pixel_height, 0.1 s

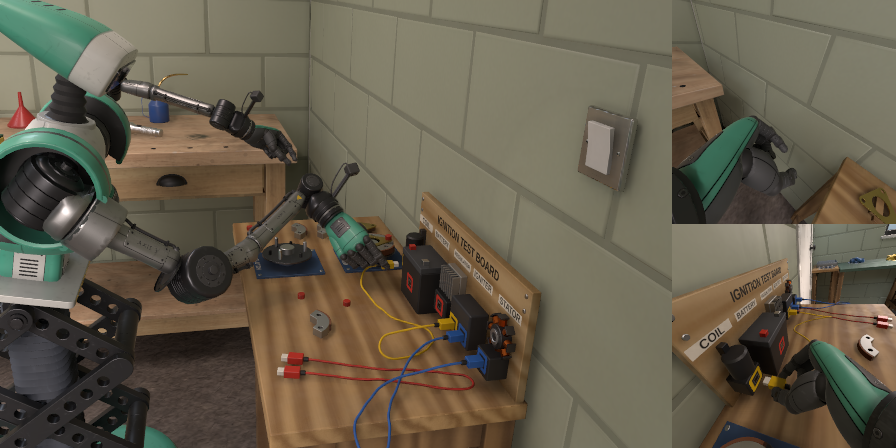R 116 547 1204, 68 72 10, 19 -4 -98, 5, tips 17 33 124, 15 60 126, 7 46 62, -10 43 56, -22 42 51. L -112 456 1670, 67 71 -22, -31 -1 -95, 15, tips 14 -26 124, 15 -68 125, 7 -43 74, -10 -41 66, -22 -39 60. Base. Camera 598, 1 36 93, 100 -3 0

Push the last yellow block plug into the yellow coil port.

R386260052495500499495t501514496i502485495m500500500r500500500l500500500 L289158142500500500501t499500500i500500500m500500500r500500500l500500500
